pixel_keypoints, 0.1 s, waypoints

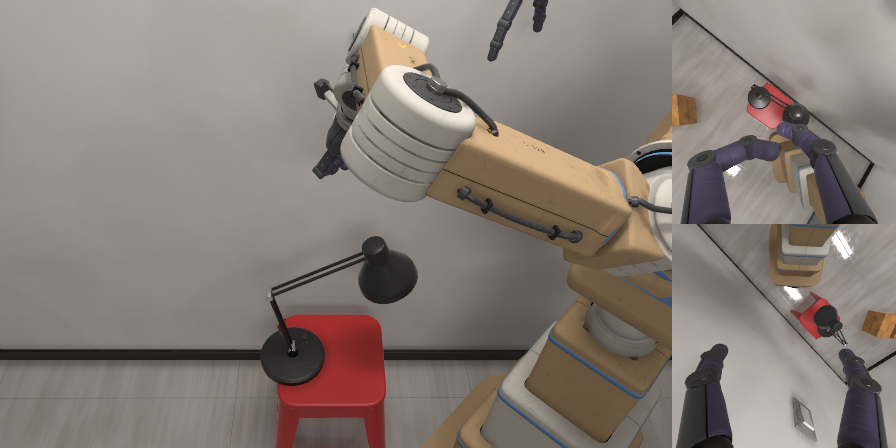R 321 -330 1026, -2 70 72, -70 50 -51, 126, tips 0 -74 146, 0 74 147. L 15 -98 943, -9 35 93, 76 -59 29, 0, tips 0 0 146, 0 -11 108. Camera 1803, 2 -70 -72

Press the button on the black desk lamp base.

R696130500 L515381518509420518500430519t500501500i500499501
